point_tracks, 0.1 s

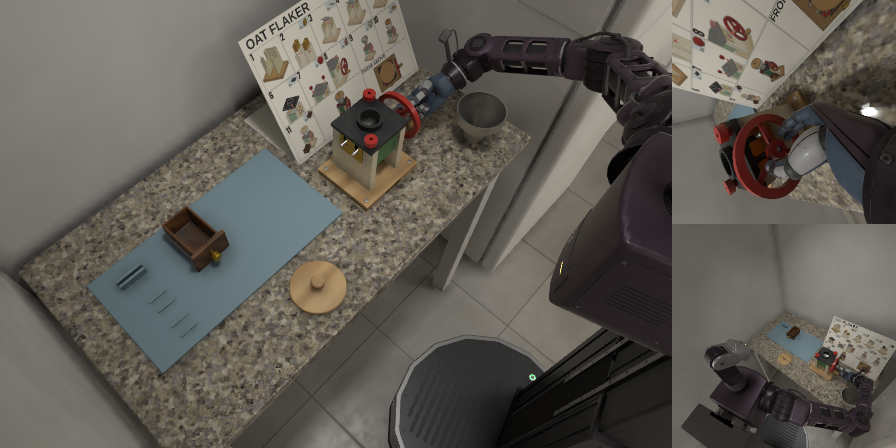R 143 -242 1146, -66 61 -43, -40 20 89, 37, tips 12 14 105, 19 64 106, 6 64 106, -8 34 56, -18 33 50. Base. Camera 1001, 0 -50 -87
0: (435.6, 80.6, 1.198)
1: (409.5, 103.4, 1.120)
2: (395.7, 113.8, 1.171)
3: (0.012, 0.014, 0.105)
4: (0.019, 0.064, 0.106)
5: (0.006, 0.064, 0.106)
6: (-0.008, 0.034, 0.056)
7: (-0.018, 0.033, 0.050)
base: (0.000, 0.000, 0.000)

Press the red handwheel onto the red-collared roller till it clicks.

0: (443.3, 74.0, 1.211)
1: (417.9, 96.0, 1.133)
2: (404.0, 106.6, 1.184)
3: (0.012, 0.015, 0.105)
5: (0.005, 0.064, 0.106)
6: (-0.008, 0.034, 0.055)
